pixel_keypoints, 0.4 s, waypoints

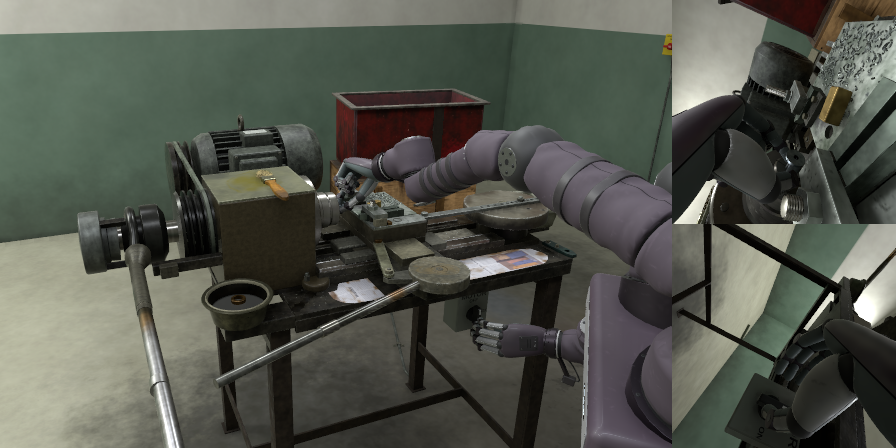R 363 258 1380, -37 -15 92, -92 14 -35, 40, tips 15 15 139, 21 69 141, 4 69 140, -12 70 136, -27 73 121. L 11 -43 1366, -60 71 37, 29 62 -73, 0, tips 17 -32 139, 16 -52 141, 7 -37 66, -9 -37 57, -23 -35 52. Camera 1439, 0 -93 -38

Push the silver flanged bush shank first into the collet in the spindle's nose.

R684686500660656499641664501t500500500i500500500m500499500l500500500 L534414500504475500501467500t500500500i500500500m500501500r500500500l500500500
